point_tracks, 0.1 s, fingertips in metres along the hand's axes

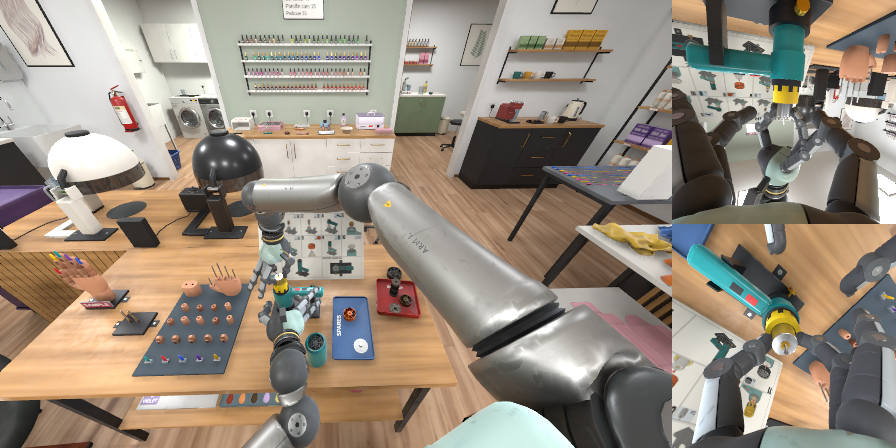R -183 170 718, -3 86 51, -69 35 -63, 21, tips 0 -20 144, 23 78 145, 0 19 146, -23 87 141. L -155 230 659, -27 -26 93, -96 16 -24, 61, tips 0 40 145, 23 -101 131, 0 -39 147, -23 -101 131. Base. Head -24 36. Camera 733, 0 -80 -59
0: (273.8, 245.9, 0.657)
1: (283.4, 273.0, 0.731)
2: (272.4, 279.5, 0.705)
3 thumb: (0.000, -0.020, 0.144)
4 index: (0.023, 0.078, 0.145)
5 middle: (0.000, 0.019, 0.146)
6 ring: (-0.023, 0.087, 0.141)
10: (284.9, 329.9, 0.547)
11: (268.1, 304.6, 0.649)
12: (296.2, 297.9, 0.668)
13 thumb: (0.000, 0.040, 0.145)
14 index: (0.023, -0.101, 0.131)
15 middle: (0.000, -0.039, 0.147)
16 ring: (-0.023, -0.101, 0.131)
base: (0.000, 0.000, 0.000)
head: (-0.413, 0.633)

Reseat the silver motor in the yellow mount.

0: (273.9, 246.0, 0.658)
1: (281.9, 274.1, 0.728)
2: (274.5, 278.5, 0.710)
3 thumb: (0.000, -0.019, 0.144)
5 middle: (0.000, 0.018, 0.146)
6 ring: (-0.023, 0.088, 0.141)
10: (284.8, 329.7, 0.548)
11: (268.0, 304.5, 0.650)
12: (296.1, 297.8, 0.669)
14 index: (0.023, -0.103, 0.128)
16 ring: (-0.023, -0.103, 0.129)
head: (-0.410, 0.633)
